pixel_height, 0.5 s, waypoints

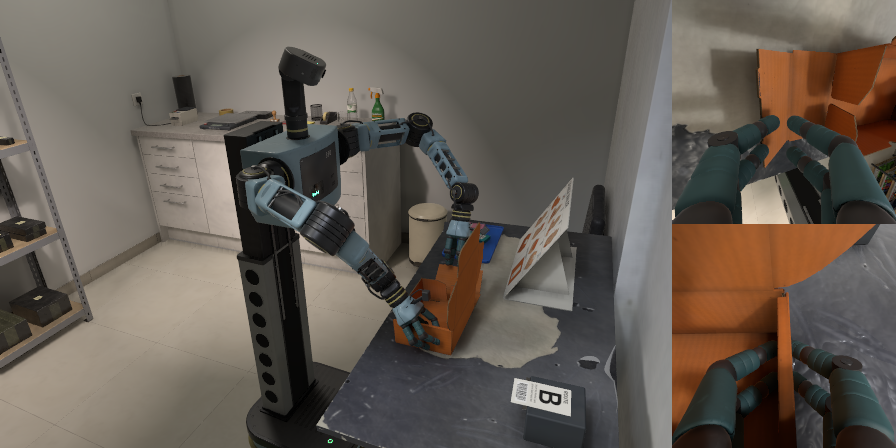R 197 822 1037, 58 73 -36, -50 -3 -86, 4, tips 18 -11 129, 19 10 129, -19 10 129, -19 -11 128. L 327 772 1365, -17 94 -31, -45 -35 -82, 6, tips 19 11 131, 19 -12 132, -19 -25 135, -19 10 131. Base. Camera 856, -3 41 91, 100 7 0

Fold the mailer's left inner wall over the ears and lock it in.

R432341032498501497496t500510495i500483492m500484492r500512494 L456257086480499511499t500500500i500501500m500521494r500500500 B500500500
